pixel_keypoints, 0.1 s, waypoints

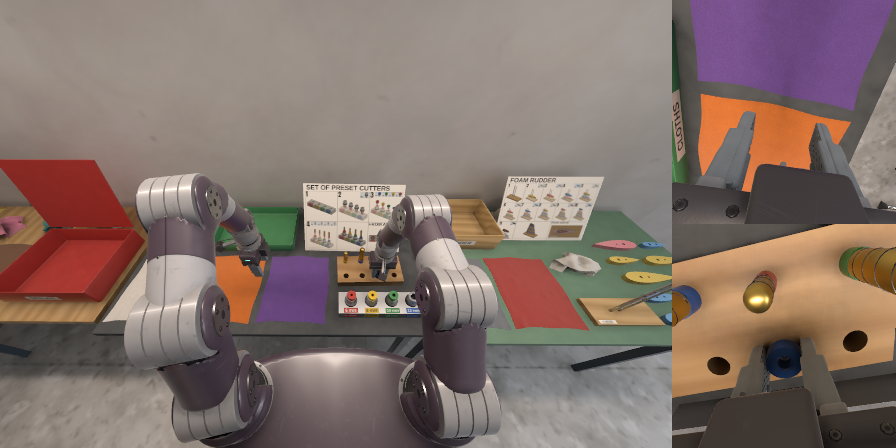R 169 196 887, 0 66 75, 100 1 0, 31. L -258 143 771, 1 67 74, -1 74 -67, 52. Base. Head 0 48. Camera 838, 0 -67 -74

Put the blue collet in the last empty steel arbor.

R547544485537569487547569487 L415529500422574500427547500 E503499
